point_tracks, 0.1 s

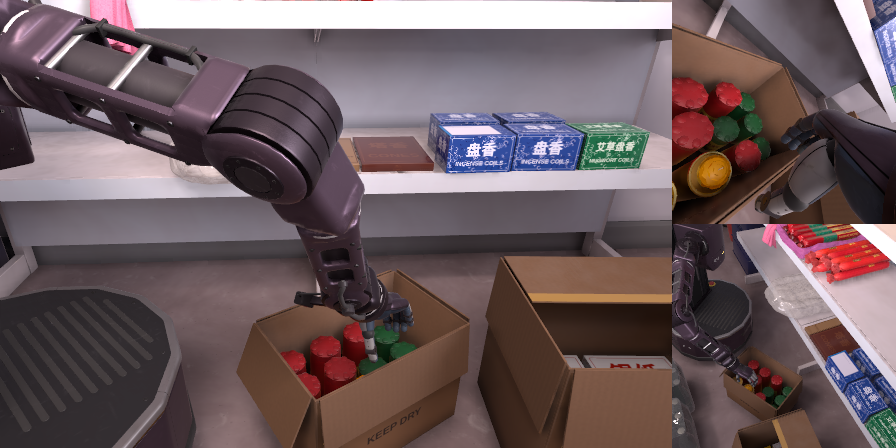R 74 186 730, 17 90 41, 45 -44 78, 63, tips 12 2 104, 17 77 105, 3 77 105, -10 78 102, -23 79 90. Camera 765, 0 -90 -45
0: (370.7, 275.4, 0.681)
1: (371.2, 356.0, 0.698)
2: (390.4, 323.1, 0.762)
3: (0.012, 0.002, 0.104)
4: (0.017, 0.077, 0.105)
5: (0.003, 0.077, 0.105)
6: (-0.010, 0.078, 0.102)
7: (-0.023, 0.079, 0.090)

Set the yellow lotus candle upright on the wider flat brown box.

0: (363.4, 265.0, 0.705)
1: (363.8, 343.3, 0.722)
2: (383.1, 312.3, 0.786)
3: (0.012, 0.001, 0.104)
5: (0.004, 0.077, 0.105)
